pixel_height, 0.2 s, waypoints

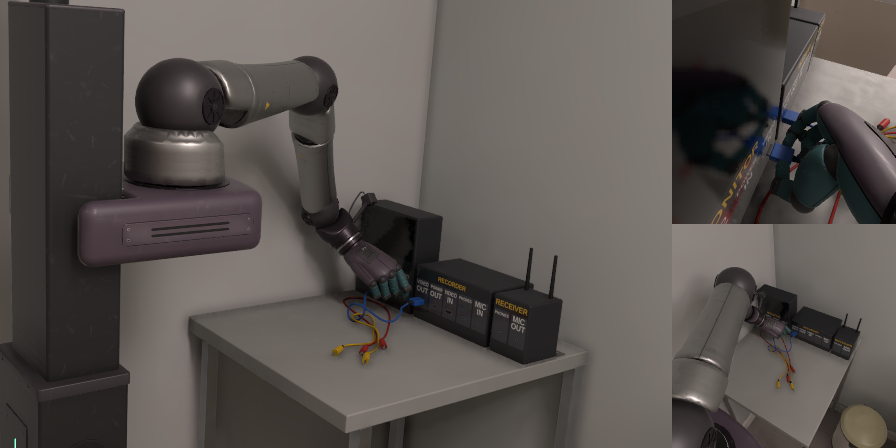R 157 525 1689, 40 87 29, 63 -3 -77, 7, tips 16 32 107, 18 62 109, 6 45 62, -10 43 56, -22 42 51. Base. Camera 556, 2 22 98, 100 -7 0

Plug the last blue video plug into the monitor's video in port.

R398294035500500500493t505525485i505475482m500500500r500500500l501500501 B500500500
